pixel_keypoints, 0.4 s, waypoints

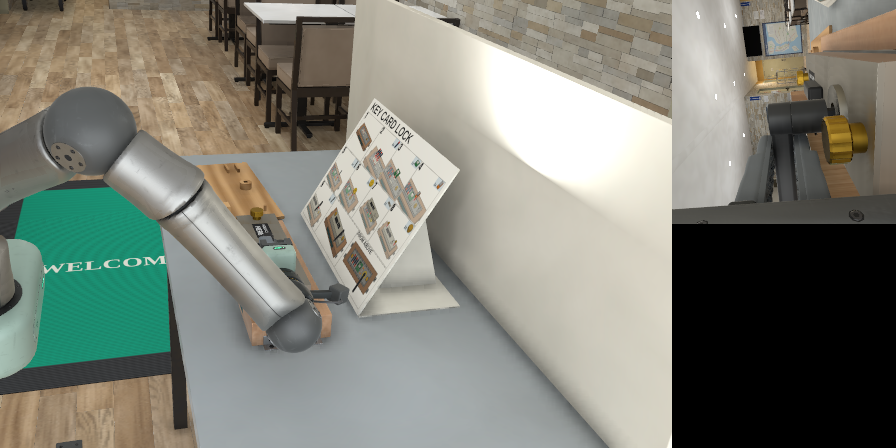R -114 41 1150, -26 -43 87, -7 90 42, 15. Base. Camera 656, 6 -90 -43

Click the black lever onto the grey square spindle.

R443607507430542509429559504 B500500500
